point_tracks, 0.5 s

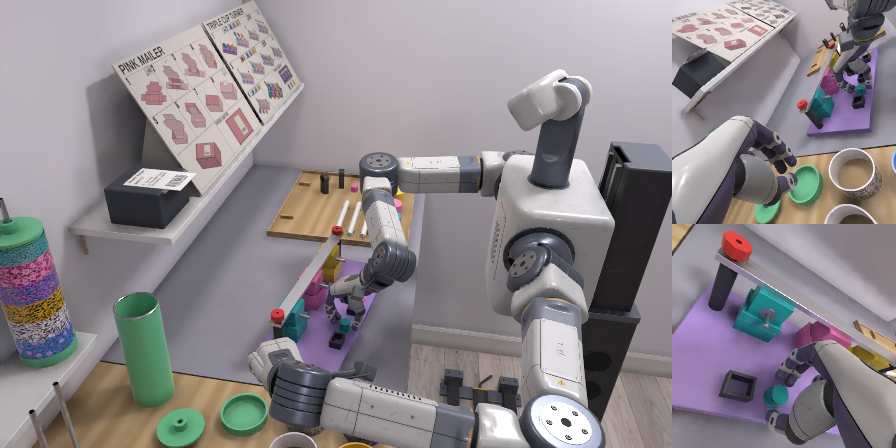R 21 220 1252, -1 87 50, -81 -30 50, 36, tips 15 21 124, 24 73 125, 6 72 125, -10 40 66, -21 39 59. L -88 264 917, -13 65 75, 31 74 -60, 5, tips 15 -37 124, 24 -57 125, 6 -56 126, -10 -40 66, -22 -39 60. Base. Camera 861, 1 -87 -50
0: (345.0, 276.8, 1.192)
1: (354.5, 324.8, 1.238)
2: (334.1, 315.3, 1.266)
3: (0.015, 0.021, 0.124)
4: (0.024, 0.073, 0.125)
5: (0.006, 0.072, 0.125)
6: (-0.010, 0.040, 0.066)
7: (-0.021, 0.039, 0.059)
10: (286.6, 346.6, 0.828)
11: (284.1, 388.4, 0.910)
12: (280.4, 374.9, 0.925)
13: (0.015, -0.037, 0.124)
14: (0.024, -0.057, 0.125)
15: (0.006, -0.056, 0.126)
16: (-0.010, -0.040, 0.066)
17: (-0.022, -0.039, 0.060)
base: (0.000, 0.000, 0.000)

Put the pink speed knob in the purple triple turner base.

0: (349.0, 260.7, 1.169)
1: (358.7, 310.4, 1.215)
2: (337.5, 300.9, 1.243)
3: (0.015, 0.021, 0.125)
4: (0.024, 0.074, 0.125)
5: (0.006, 0.073, 0.125)
10: (286.6, 346.7, 0.828)
11: (284.1, 388.4, 0.910)
12: (280.4, 374.9, 0.925)
15: (0.006, -0.056, 0.125)
16: (-0.010, -0.041, 0.066)
17: (-0.021, -0.039, 0.060)
